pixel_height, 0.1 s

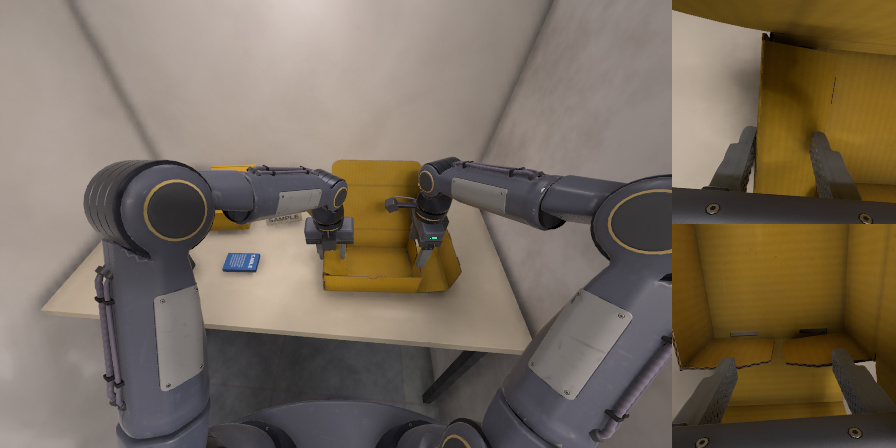R 206 546 439, -1 100 1, -1 -1 100, 77. L -10 568 438, 5 100 5, 100 -5 -2, 42. Base. Head 0 46. Camera 630, 0 72 69, 100 0 0

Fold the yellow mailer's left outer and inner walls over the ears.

R416251071499500500502 L331255051517499505499 B500500500
